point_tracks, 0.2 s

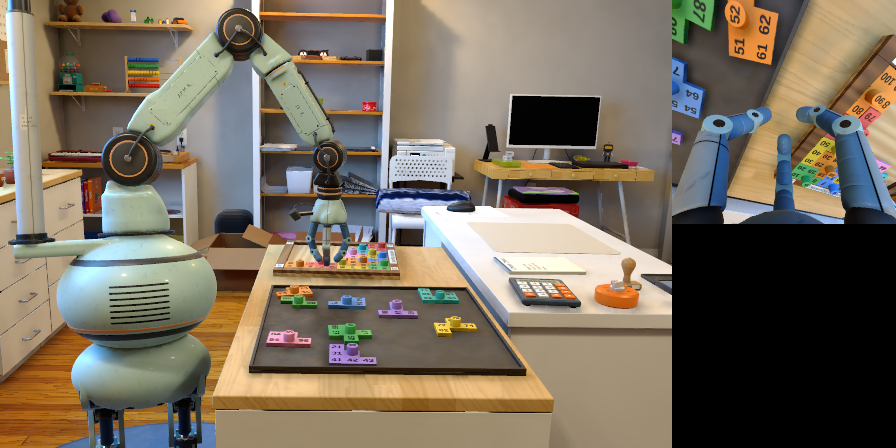R -21 83 1533, -3 97 22, 7 -22 97, 34, tips 0 -25 147, 22 12 147, -21 13 147. Base. Camera 1197, 2 -98 -21
0: (327.9, 208.8, 1.506)
1: (325.7, 259.6, 1.506)
2: (327.5, 253.7, 1.559)
3: (0.000, -0.025, 0.147)
4: (0.022, 0.012, 0.147)
5: (-0.021, 0.013, 0.147)
base: (0.000, 0.000, 0.000)

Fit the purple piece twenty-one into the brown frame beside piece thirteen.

0: (330.1, 212.9, 1.456)
1: (327.2, 265.4, 1.455)
2: (330.8, 259.4, 1.507)
4: (0.021, 0.013, 0.146)
5: (-0.022, 0.013, 0.147)
